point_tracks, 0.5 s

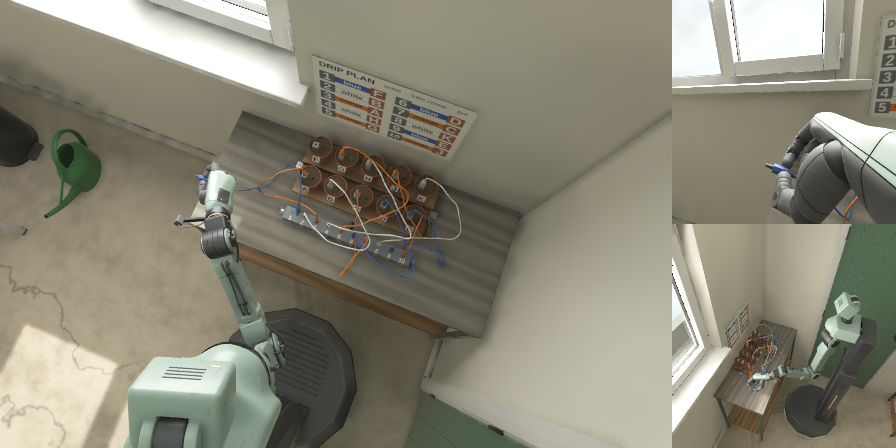R -382 -131 1401, -52 -27 81, 42 -91 -3, 0, tips 23 44 128, 24 69 130, 8 54 76, -13 52 68. Base. Camera 1519, 0 -24 -97
0: (216.8, 186.8, 1.303)
1: (202.3, 181.2, 1.401)
2: (205.1, 175.0, 1.400)
3: (0.023, 0.044, 0.128)
4: (0.024, 0.069, 0.130)
5: (0.008, 0.054, 0.076)
6: (-0.013, 0.052, 0.068)
base: (0.000, 0.000, 0.000)

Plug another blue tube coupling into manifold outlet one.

0: (219.7, 193.5, 1.223)
1: (203.4, 173.1, 1.305)
2: (208.0, 167.5, 1.302)
3: (0.024, 0.055, 0.123)
4: (0.026, 0.058, 0.124)
